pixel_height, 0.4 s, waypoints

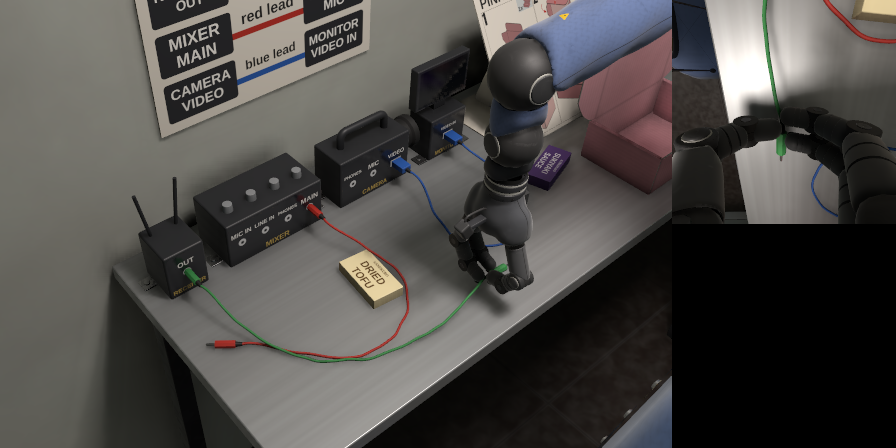R 232 873 822, -1 100 -1, -56 1 83, 0, tips 0 -14 158, 15 5 160, -15 12 160. Base. Camera 903, 0 68 73, 100 0 0

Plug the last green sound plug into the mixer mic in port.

R486274034500500500499t500503499i500497498m500497499 B500500500
